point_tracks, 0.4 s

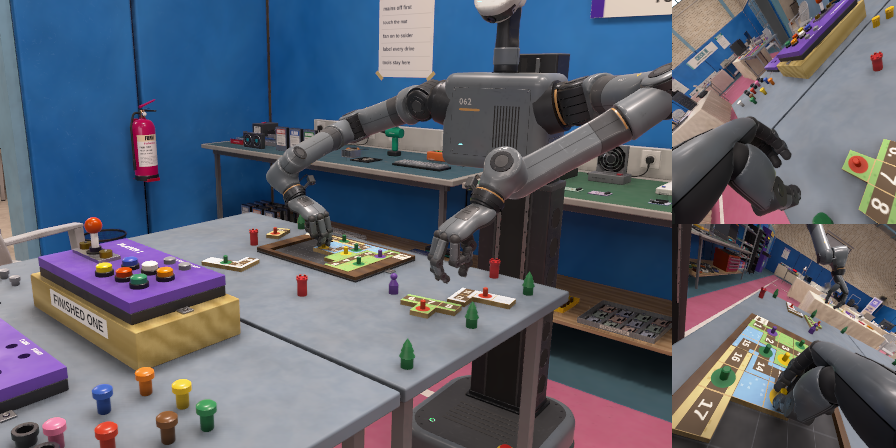R -38 47 1735, 21 95 24, 58 8 -81, 0, tips 17 40 123, 25 60 126, 6 47 121, -14 43 56. L 225 92 1213, -1 97 25, 86 -12 49, 35, tips 17 -21 123, 26 -73 125, 6 -72 125, -13 -40 66. Base. Camera 511, 0 -97 -25
0: (311.8, 198.5, 1.706)
1: (319.3, 239.8, 1.743)
2: (323.3, 240.5, 1.727)
3: (0.017, 0.040, 0.123)
4: (0.025, 0.060, 0.126)
5: (0.006, 0.047, 0.121)
6: (-0.014, 0.043, 0.056)
10: (454.8, 210.1, 1.183)
11: (462.2, 268.4, 1.226)
12: (440.3, 272.9, 1.199)
13: (0.017, -0.021, 0.123)
14: (0.026, -0.073, 0.125)
15: (0.006, -0.072, 0.125)
16: (-0.013, -0.040, 0.066)
base: (0.000, 0.000, 0.000)

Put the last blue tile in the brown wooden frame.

0: (311.8, 198.7, 1.706)
1: (318.6, 239.8, 1.745)
2: (323.9, 240.7, 1.724)
3: (0.018, 0.034, 0.123)
4: (0.025, 0.064, 0.125)
5: (0.006, 0.056, 0.122)
6: (-0.014, 0.042, 0.057)
10: (454.7, 210.2, 1.183)
11: (462.1, 268.5, 1.226)
12: (440.3, 273.0, 1.199)
13: (0.016, -0.021, 0.123)
